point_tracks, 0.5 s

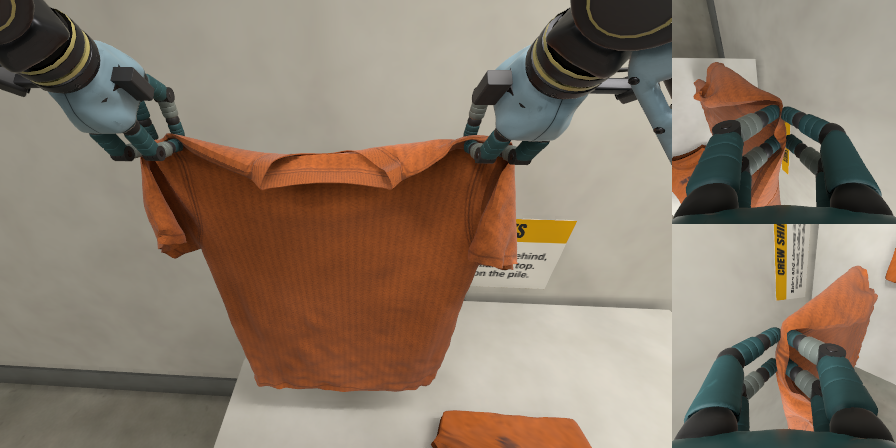R 187 -101 379, 4 19 98, -3 98 -19, 0, tips 20 -9 131, 19 5 132, -19 2 131, -19 -12 131. L -226 -112 397, 4 19 98, 4 -98 19, 0, tips 17 3 130, 19 -11 131, -19 -8 130, -19 7 130. Base. Head 3 32. Camera 1663, 0 -85 -53
0: (548.8, 78.3, 0.262)
1: (485.9, 134.0, 0.381)
2: (486.9, 149.1, 0.378)
3: (0.020, -0.009, 0.131)
4: (0.019, 0.005, 0.132)
5: (-0.019, 0.002, 0.131)
6: (-0.019, -0.012, 0.131)
10: (81.3, 74.2, 0.279)
11: (161.4, 128.9, 0.399)
12: (159.1, 143.2, 0.395)
13: (0.017, 0.003, 0.130)
14: (0.019, -0.011, 0.131)
15: (-0.019, -0.008, 0.130)
16: (-0.019, 0.007, 0.130)
base: (0.000, 0.000, 0.000)
head: (0.052, 0.551)

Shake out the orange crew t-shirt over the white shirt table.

0: (546.9, 90.5, 0.255)
1: (486.6, 175.5, 0.362)
2: (490.4, 189.3, 0.352)
3: (0.019, 0.023, 0.109)
4: (0.019, -0.039, 0.091)
5: (-0.019, -0.038, 0.093)
6: (-0.019, 0.030, 0.098)
10: (67.2, 84.0, 0.273)
11: (144.7, 167.4, 0.380)
12: (138.5, 179.9, 0.370)
13: (0.019, -0.025, 0.108)
14: (0.019, 0.032, 0.095)
15: (-0.019, 0.033, 0.096)
16: (-0.019, -0.033, 0.096)
head: (0.052, 0.554)
